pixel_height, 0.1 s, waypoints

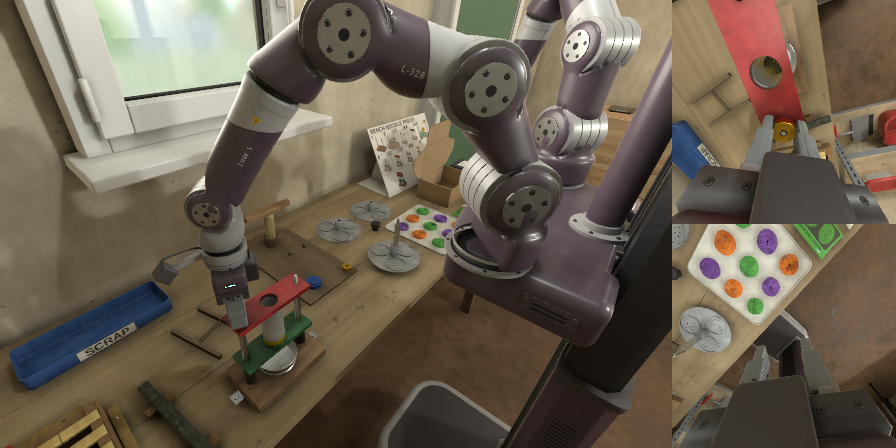R 448 393 926, 0 100 0, 98 0 19, 42. L -169 447 410, 0 100 0, 35 0 -94, 29. Base. Camera 666, 1 53 85, 100 -1 0

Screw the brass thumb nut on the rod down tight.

R482170273500499500500 L236312219500463500510 B501500500
